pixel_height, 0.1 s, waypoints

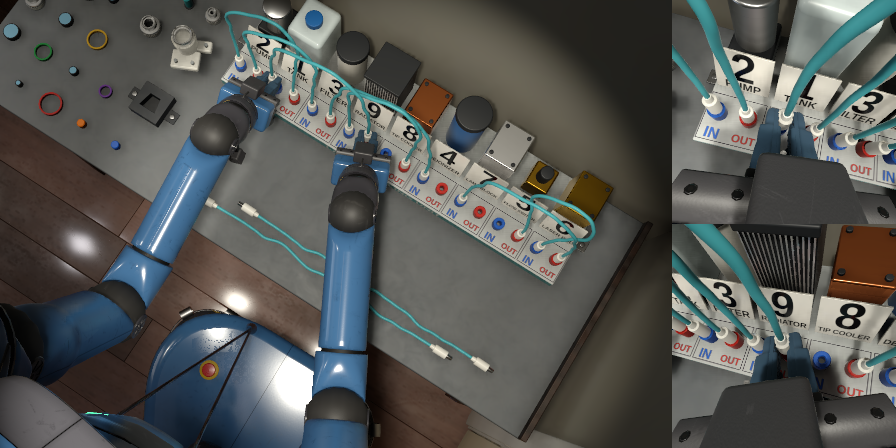R 50 1403 388, 13 67 73, 98 0 -18, 12. L -126 1403 498, 33 68 65, 89 0 -46, 12. Base. Camera 1497, 0 99 17, 100 0 0

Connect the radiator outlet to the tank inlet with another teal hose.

R365143070499500500488 L270084069499500501488 B500500500
